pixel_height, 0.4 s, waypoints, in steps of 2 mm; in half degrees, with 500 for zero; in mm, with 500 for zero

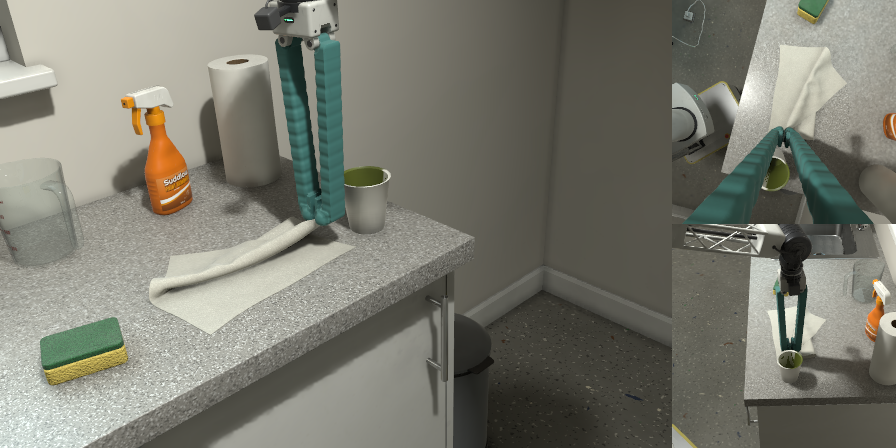R -55 441 920, 0 100 0, -74 0 67, 1. Camera 1418, -3 46 89, 100 7 0

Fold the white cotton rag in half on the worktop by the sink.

R329225471500500500524
